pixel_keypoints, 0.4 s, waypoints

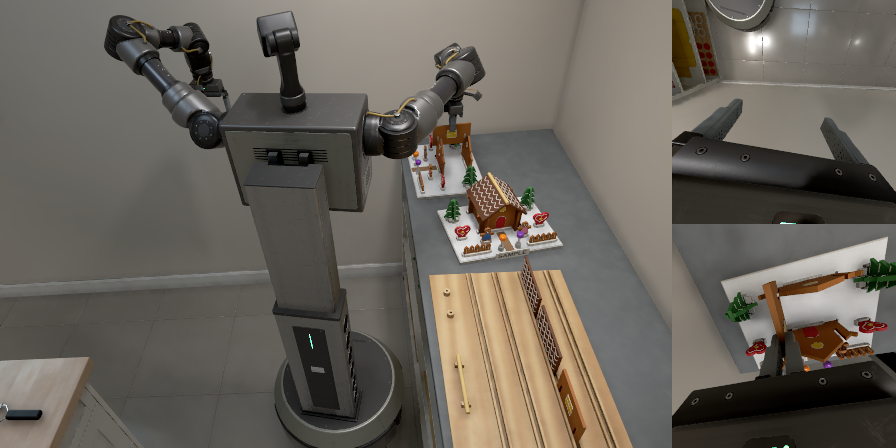R 444 -369 1867, 10 74 67, 3 67 -74, 6. L -448 -410 1790, 10 73 67, -98 -6 21, 110. Base. Camera 1189, -10 -73 -67

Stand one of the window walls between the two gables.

R616317504614357502615360506 B500500500
